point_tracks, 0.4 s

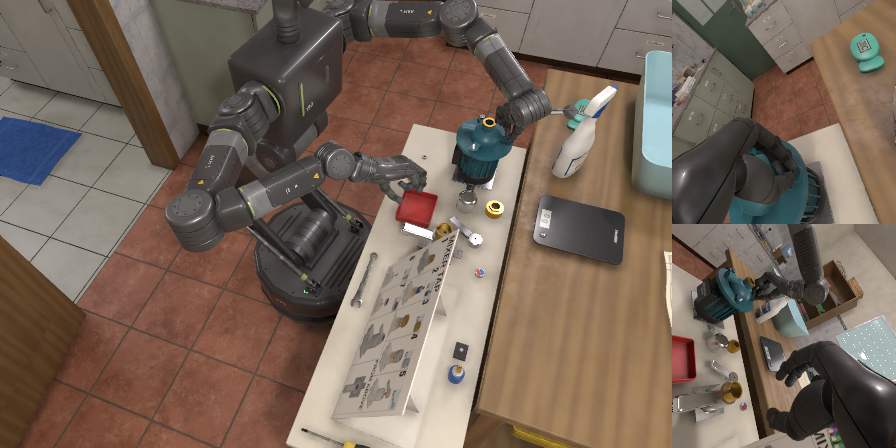R 168 -74 1152, 47 64 61, 81 -58 -2, 35, tips 15 22 124, 23 72 126, 6 72 125, -10 40 66, -21 39 59. L 484 -244 1360, 5 56 83, -8 83 -56, 0, tips 12 -38 123, 23 -51 124, 6 -55 124, -10 -42 58, -22 -41 53. Base. Camera 1976, -4 -57 -82
0: (386.0, 154.2, 1.079)
1: (397.2, 198.3, 1.153)
2: (416.5, 184.6, 1.152)
3: (0.015, 0.022, 0.124)
4: (0.023, 0.072, 0.126)
5: (0.006, 0.072, 0.125)
6: (-0.010, 0.040, 0.066)
7: (-0.021, 0.039, 0.059)
10: (522.0, 100.9, 1.261)
11: (511.2, 136.9, 1.355)
12: (510.3, 131.6, 1.366)
13: (0.012, -0.038, 0.123)
14: (0.023, -0.051, 0.124)
15: (0.006, -0.055, 0.124)
16: (-0.010, -0.042, 0.058)
17: (-0.022, -0.041, 0.053)
base: (0.000, 0.000, 0.000)

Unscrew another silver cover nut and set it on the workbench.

0: (386.1, 154.1, 1.080)
1: (397.2, 198.3, 1.153)
2: (416.8, 184.4, 1.152)
3: (0.015, 0.021, 0.125)
6: (-0.011, 0.040, 0.066)
7: (-0.021, 0.038, 0.060)
10: (522.6, 100.7, 1.261)
11: (507.7, 136.5, 1.356)
12: (513.8, 132.0, 1.364)
13: (0.013, -0.035, 0.124)
14: (0.023, -0.054, 0.124)
15: (0.006, -0.059, 0.124)
